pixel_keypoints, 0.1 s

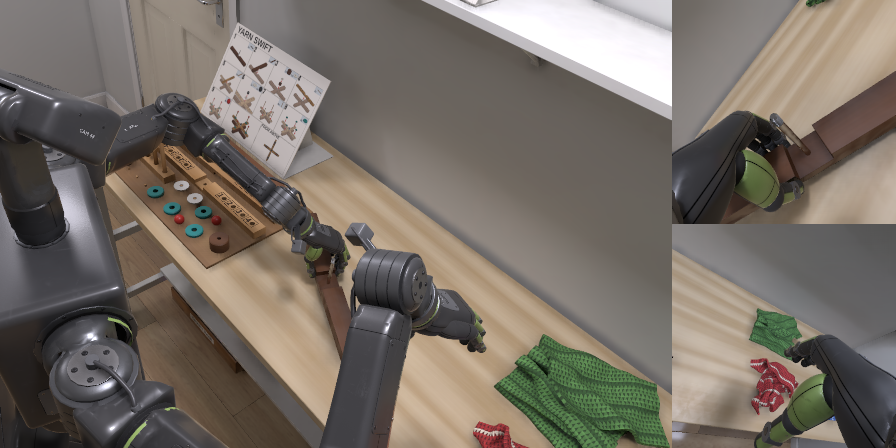R 127 169 808, -10 73 67, 89 -24 39, 96, tips 15 -12 123, 21 106 124, 4 106 125, -13 107 122, -28 104 102. L -24 108 1331, -8 75 66, -97 9 -23, 40, tips 17 -18 124, 21 -73 125, 4 -72 125, -13 -72 121, -28 -71 109. Base. Camera 1023, 9 -73 -67

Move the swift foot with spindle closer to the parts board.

R608595500554699500622659500 L484504514472561516491561510t500462487i499522494m501511497r500503499l500502500 B500500500
